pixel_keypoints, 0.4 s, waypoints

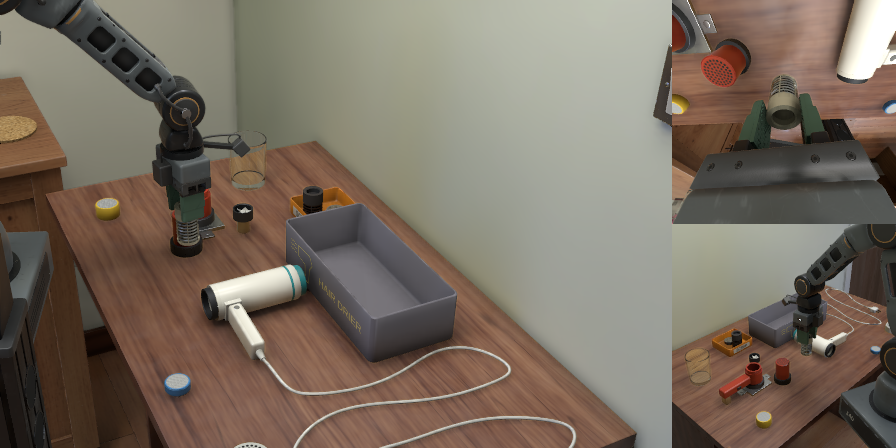R -252 -29 1545, -2 86 51, 57 44 -70, 38. Base. Camera 919, 3 -86 -51

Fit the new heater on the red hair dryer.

R353291578345378569368388582 B500500500
